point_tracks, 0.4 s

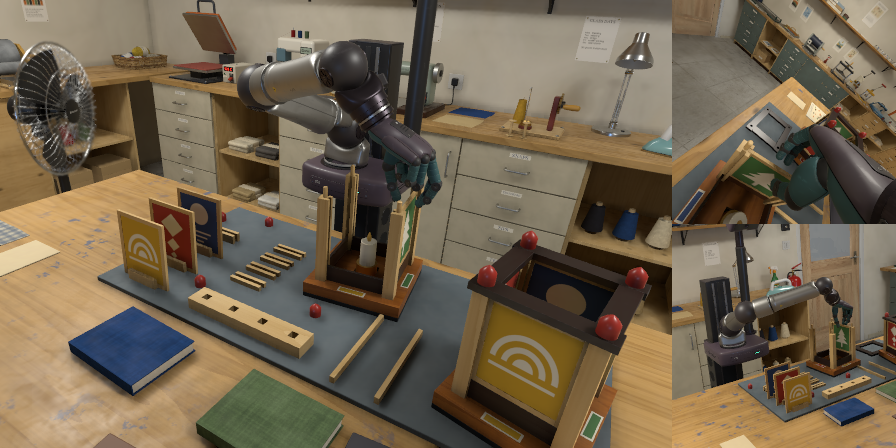R 124 -47 769, 1 89 45, 92 17 -36, 26, tips 15 26 124, 24 67 125, 6 67 125, -10 42 60, -22 40 54. Base. Camera 493, 5 -90 -44
0: (412.4, 125.4, 0.715)
1: (394.8, 193.2, 0.777)
2: (421.3, 197.2, 0.761)
3: (0.015, 0.026, 0.124)
4: (0.024, 0.067, 0.125)
5: (0.006, 0.067, 0.125)
6: (-0.010, 0.042, 0.060)
7: (-0.022, 0.040, 0.054)
base: (0.000, 0.000, 0.000)

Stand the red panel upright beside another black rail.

0: (385.3, 99.9, 0.706)
1: (370.1, 170.2, 0.770)
2: (394.7, 175.2, 0.747)
5: (0.006, 0.068, 0.125)
6: (-0.010, 0.040, 0.066)
7: (-0.021, 0.039, 0.060)
